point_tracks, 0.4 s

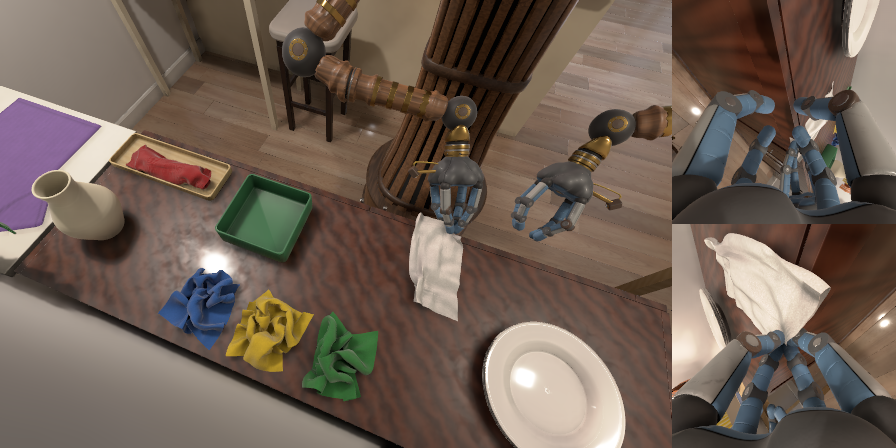R 308 5 835, 2 98 21, 67 -16 72, 0, tips 0 -11 181, 13 3 181, 0 9 182, -10 -1 181. L 490 11 802, -50 82 28, 28 45 -85, 43, tips 0 32 178, 31 0 179, 0 -31 179, -32 0 179. Base. Camera 745, 2 -47 -88
0: (454.1, 179.1, 0.810)
1: (449.9, 225.4, 0.828)
2: (453.0, 224.1, 0.842)
3: (0.000, -0.011, 0.181)
4: (0.013, 0.003, 0.181)
5: (0.000, 0.009, 0.182)
6: (-0.010, -0.001, 0.181)
10: (560.9, 187.2, 0.768)
11: (538.2, 233.5, 0.775)
12: (518.4, 221.9, 0.828)
13: (0.000, 0.032, 0.178)
14: (0.031, 0.000, 0.179)
15: (0.000, -0.031, 0.179)
16: (-0.032, 0.000, 0.179)
base: (0.000, 0.000, 0.000)

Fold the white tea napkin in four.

0: (454.8, 177.0, 0.801)
1: (450.5, 223.9, 0.819)
2: (453.7, 222.6, 0.833)
3: (0.000, 0.002, 0.174)
4: (-0.006, 0.000, 0.171)
5: (0.000, -0.008, 0.172)
6: (0.006, 0.000, 0.171)
10: (560.9, 187.2, 0.768)
11: (538.2, 233.5, 0.775)
12: (518.3, 221.8, 0.828)
14: (0.031, 0.000, 0.178)
